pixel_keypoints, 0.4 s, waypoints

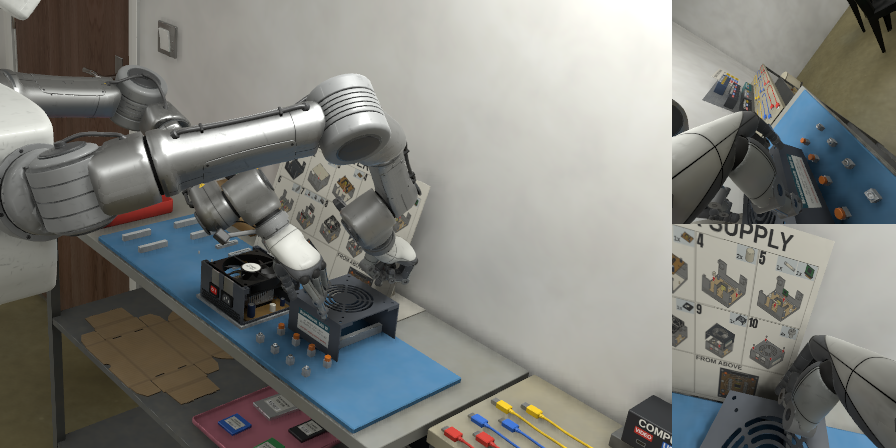R 85 112 1787, -26 72 64, 85 -14 50, 0, tips 22 48 87, 19 52 134, 7 48 80, -11 43 72. L -54 147 1676, 18 79 59, -69 -33 65, 49, tips 11 -6 134, 16 -96 135, 7 -47 80, -11 -43 72. Base. Camera 922, 9 -91 -41

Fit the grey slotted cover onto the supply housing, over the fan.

R560535505537600505545598505t500499500i500500500m500500500r500500500 L456560506458624505481644507t500500500i500500500m500500499r500500501
